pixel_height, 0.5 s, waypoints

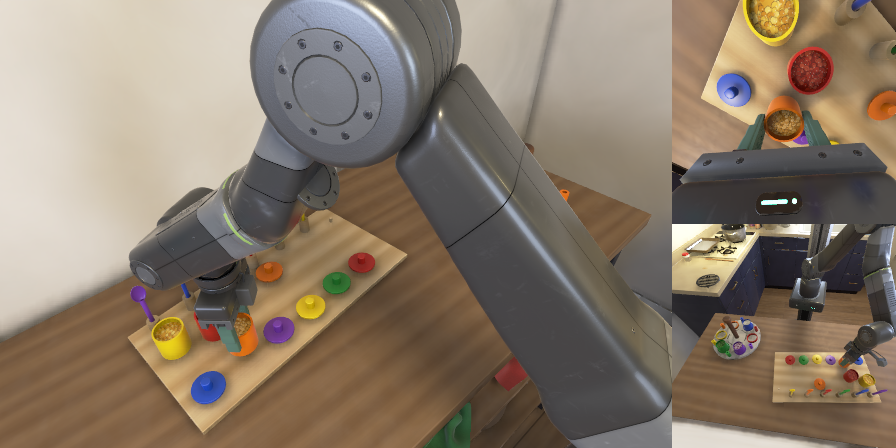R -198 567 428, 1 100 0, 7 0 100, 51. Base. Camera 631, -4 64 77, 100 7 0

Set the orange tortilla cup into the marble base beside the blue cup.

R323278126500488501497 B500500500
